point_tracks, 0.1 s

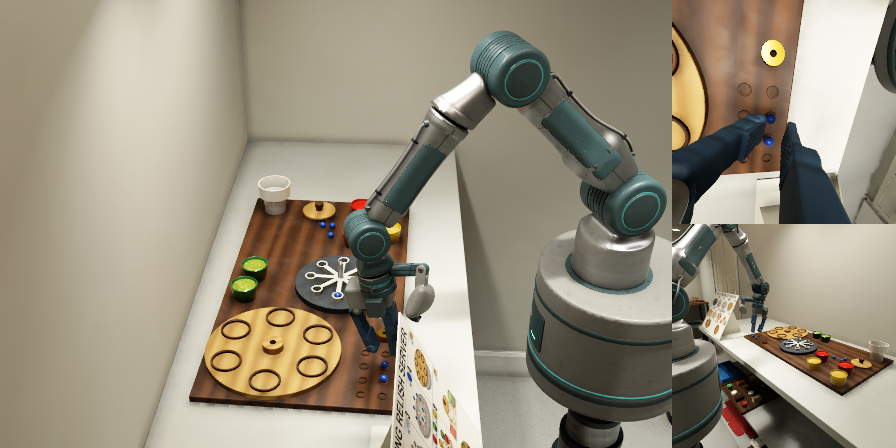R 105 232 1692, 20 86 47, 94 -4 -34, 24. Base. Camera 2026, 0 -85 -53
0: (378.7, 293.2, 1.636)
1: (379.1, 344.8, 1.700)
2: (401.1, 345.0, 1.685)
base: (0.000, 0.000, 0.000)

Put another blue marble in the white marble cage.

0: (378.4, 297.6, 1.641)
1: (378.8, 348.9, 1.705)
2: (400.7, 349.1, 1.691)
